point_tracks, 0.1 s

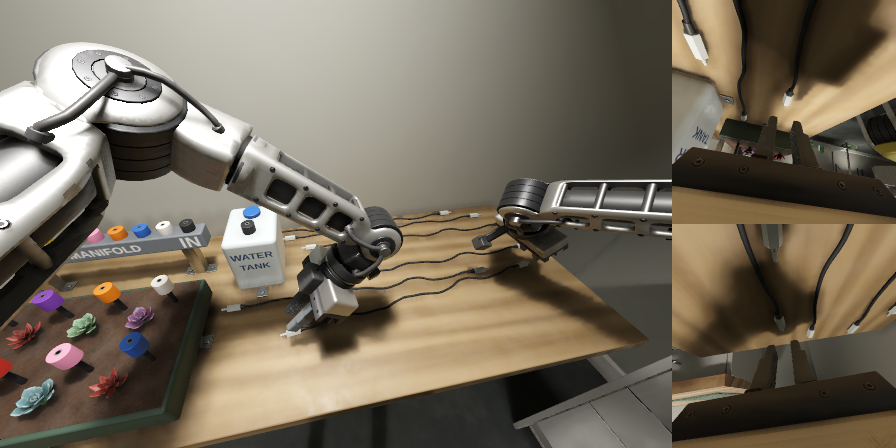R 439 59 519, 61 46 64, -30 -61 73, 20. L -72 160 400, -62 70 35, 28 62 -74, 20. Base. Head 0 40. Camera 438, 0 -77 -64
0: (526.5, 224.7, 0.442)
1: (539.3, 255.6, 0.505)
2: (522.9, 243.1, 0.534)
10: (336.0, 271.9, 0.357)
11: (294.8, 326.7, 0.385)
12: (291.4, 305.4, 0.415)
base: (0.000, 0.000, 0.000)
head: (0.002, 0.699)

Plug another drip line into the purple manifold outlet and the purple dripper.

0: (520.0, 231.1, 0.457)
1: (534.1, 261.4, 0.517)
2: (518.8, 248.7, 0.547)
10: (335.8, 278.6, 0.371)
11: (296.2, 331.3, 0.398)
12: (292.6, 310.5, 0.428)
head: (0.003, 0.700)
